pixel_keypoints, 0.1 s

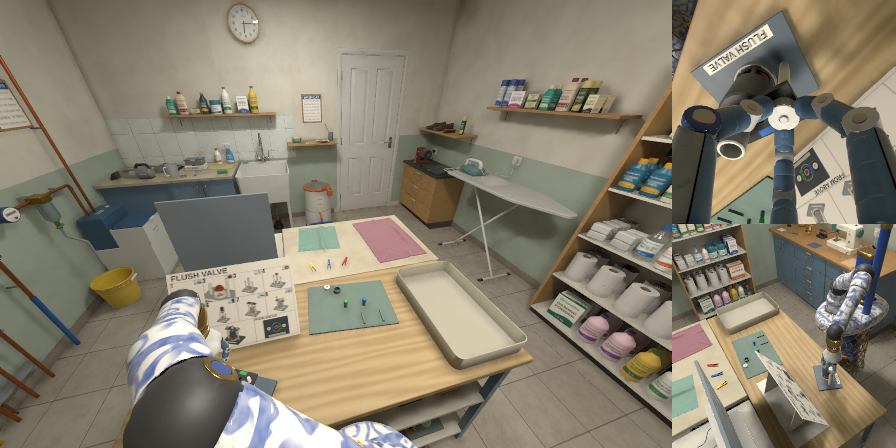R -333 396 610, 0 86 50, -33 -48 82, 19, tips 0 -18 146, 15 9 146, -14 9 146. Base. Camera 1624, 0 -86 -51

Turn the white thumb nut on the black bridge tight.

R364676500375722509380708491t500513494i484489491m516490491 B500500500
